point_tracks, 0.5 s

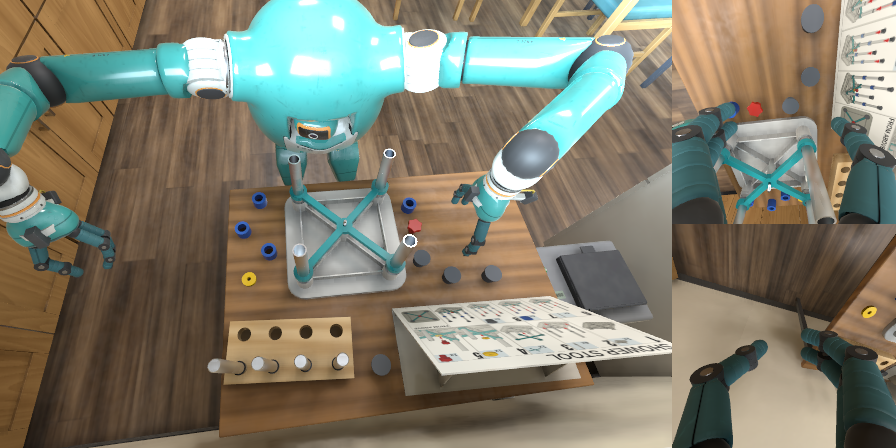R -471 78 591, 11 68 73, 89 -39 24, 36, tips 0 -27 145, 12 27 147, -12 27 147. L 278 0 667, -4 44 90, -7 89 -44, 107, tips 0 63 146, 12 -61 147, -12 -61 147. Base. Camera 787, 4 -45 -89
0: (39.1, 220.9, 0.504)
1: (73.5, 269.9, 0.584)
2: (105.2, 257.4, 0.597)
3: (0.000, -0.027, 0.145)
4: (0.012, 0.027, 0.147)
5: (-0.012, 0.027, 0.147)
10: (490.6, 193.7, 0.560)
11: (467.1, 250.1, 0.639)
12: (460.1, 197.8, 0.695)
13: (0.000, 0.063, 0.146)
14: (0.012, -0.061, 0.147)
15: (-0.012, -0.061, 0.147)
base: (0.000, 0.000, 0.000)

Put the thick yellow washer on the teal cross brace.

0: (39.0, 220.9, 0.504)
1: (73.4, 270.0, 0.584)
2: (105.2, 257.4, 0.597)
4: (0.012, 0.027, 0.146)
10: (424.5, 178.2, 0.573)
11: (422.0, 226.1, 0.664)
12: (395.7, 193.3, 0.698)
13: (0.000, 0.050, 0.146)
14: (0.012, -0.040, 0.142)
15: (-0.012, -0.040, 0.142)
